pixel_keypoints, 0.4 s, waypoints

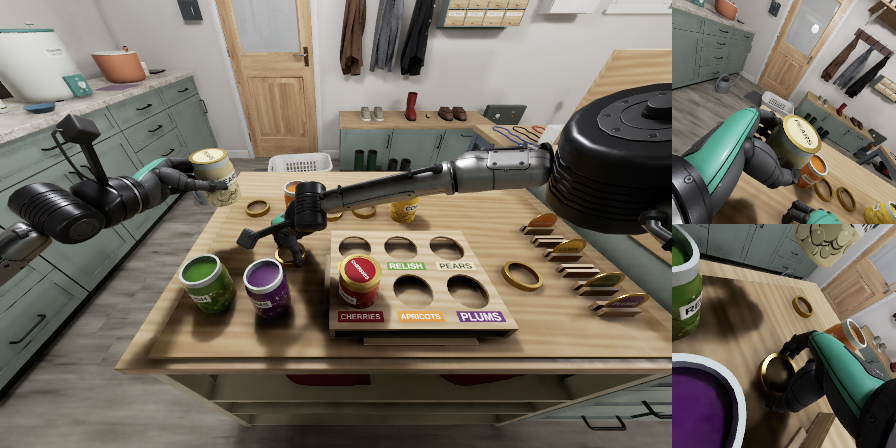R -111 65 538, 1 73 68, -58 -55 60, 66, tips 15 4 124, 24 85 125, 6 85 125, -10 40 64, -21 39 58. L -248 -97 458, 74 -7 67, 58 56 -59, 65, tips 14 -8 124, 21 -88 125, 4 -88 125, -13 -87 122, -28 -84 109. Base. Head 0 30. Camera 434, 0 -75 -67

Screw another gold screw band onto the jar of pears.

R443465454460540470445514453t501514500i499490500m500492499r500500496l501500497 L300419496383439507375417489t503468495i500518499m500510499r501505500 B500500500
